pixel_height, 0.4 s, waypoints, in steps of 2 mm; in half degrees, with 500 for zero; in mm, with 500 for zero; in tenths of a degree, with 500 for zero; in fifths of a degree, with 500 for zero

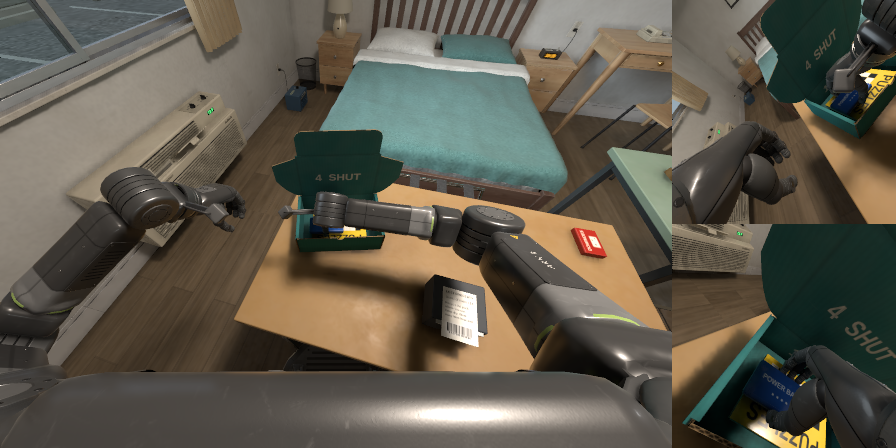R -30 568 398, 0 100 -1, -4 1 100, 53, tips 15 12 124, 22 80 125, 4 80 125, -12 80 122, -27 75 109. L -248 447 321, -1 100 1, -26 1 -97, 26, tips 15 -27 124, 21 -68 125, 4 -67 125, -12 -68 121, -27 -70 109. Base. Head 0 54. Camera 1409, 0 82 57, 100 0 0

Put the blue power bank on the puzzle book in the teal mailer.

R325225415500500500503t500498500i500502500m500502500r500502500l500503500 L234220481500500500499t500499500m500500500r500500500l500500500 B500500500
